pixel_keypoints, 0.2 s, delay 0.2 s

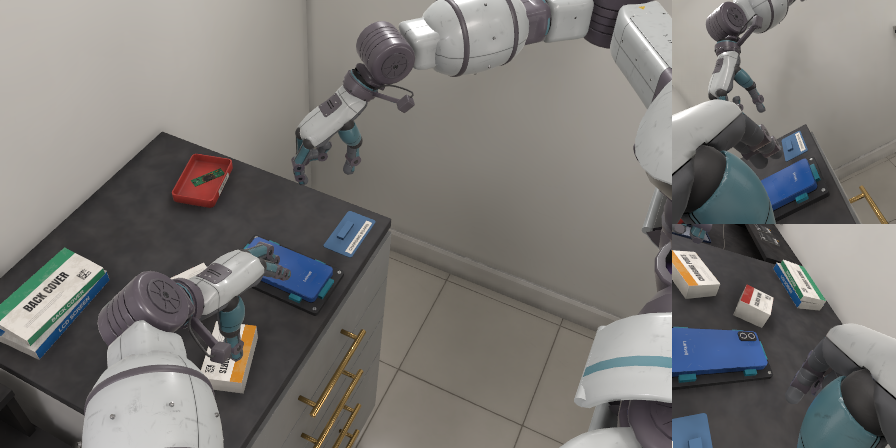R -19 -98 1309, -1 68 73, -94 24 -24, 45, tips 22 13 152, 21 103 153, 9 54 92. L -120 132 1068, 20 50 84, -43 82 -38, 119, tips 21 14 151, 30 -129 154, 6 -130 154. Base. Camera 1911, 0 -68 -73

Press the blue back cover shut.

done
